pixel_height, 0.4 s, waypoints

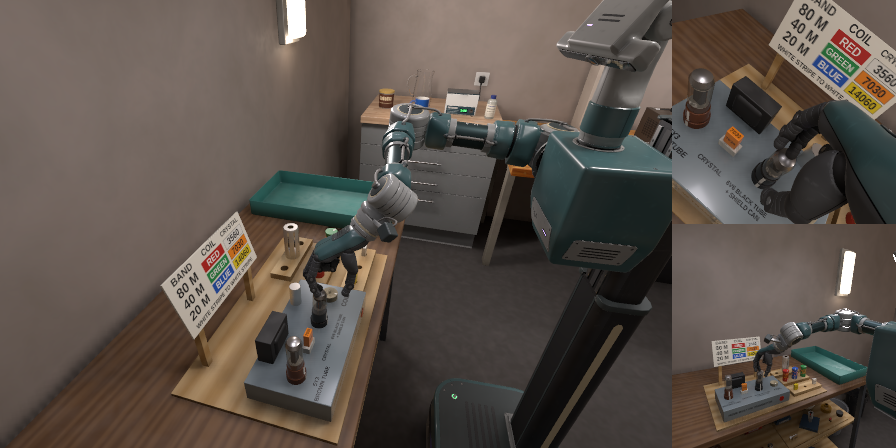R -8 502 539, -5 98 -18, -100 -5 2, 39, tips 15 19 125, 24 74 125, 6 71 123, -10 40 66, -21 39 59. Base. Camera 668, 0 54 84, 100 0 0

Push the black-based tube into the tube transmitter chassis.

R332298140500500499503t500500500i500501500m500505504r500500500l500500500 B500500500
